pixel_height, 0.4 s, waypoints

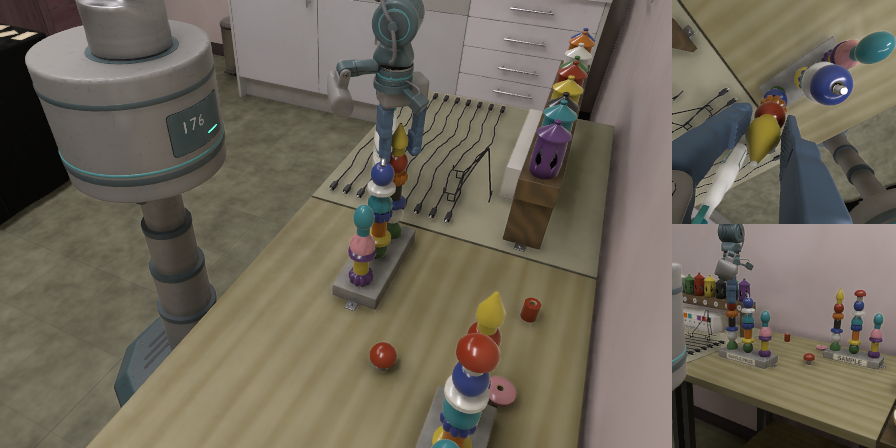R 101 498 842, 0 100 1, -97 0 -26, 40. Base. Camera 731, 0 62 78, 100 0 0

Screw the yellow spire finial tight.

R390153233500462500460 B500500500
